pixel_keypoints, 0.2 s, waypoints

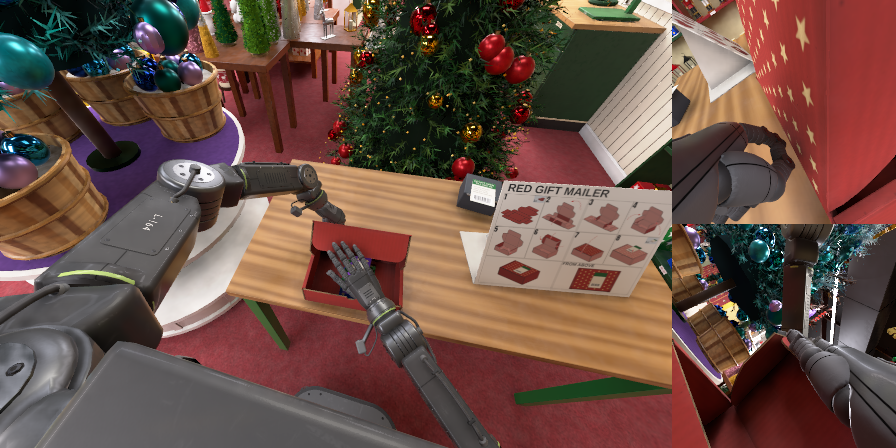R 28 121 626, -27 -25 93, -48 -80 -35, 25, tips 46 87 62, 22 120 81, 3 129 86, -14 121 82, -33 103 72. L -12 39 755, -8 75 66, -99 -15 6, 0, tips 28 -65 79, 24 -92 102, 5 -34 54, -8 -32 49, -19 -32 46. Base. Head 15 52. Camera 682, 0 -62 -78

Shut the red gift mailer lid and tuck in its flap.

R533588499518570501509545501i500501500m500500500r500498503l501496504 L498470500t500500500i500500500m500500500r500500500l501500500 B500500500
